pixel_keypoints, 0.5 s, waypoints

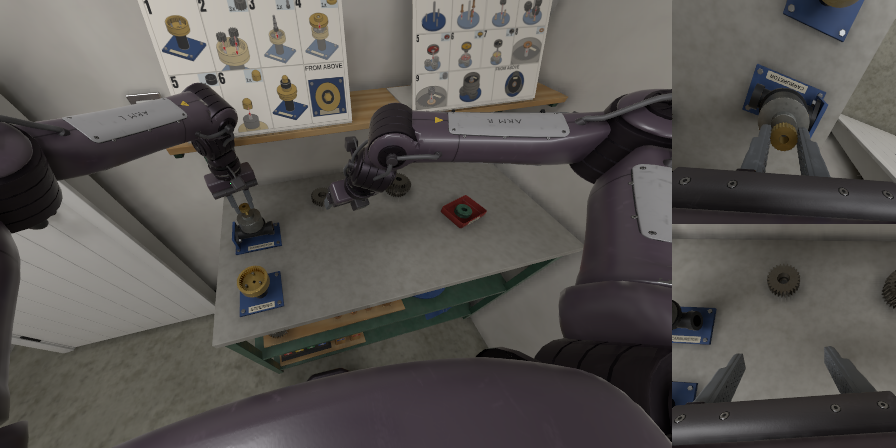R 24 -65 600, -20 15 97, 93 -30 23, 88. L -265 -51 645, 0 63 78, -85 40 -33, 28. Base. Head -12 51. Camera 1497, 0 -63 -78

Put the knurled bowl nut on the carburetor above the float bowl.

R521442501489471500526455501 L394429522402480524415474513 B500500500 E500500
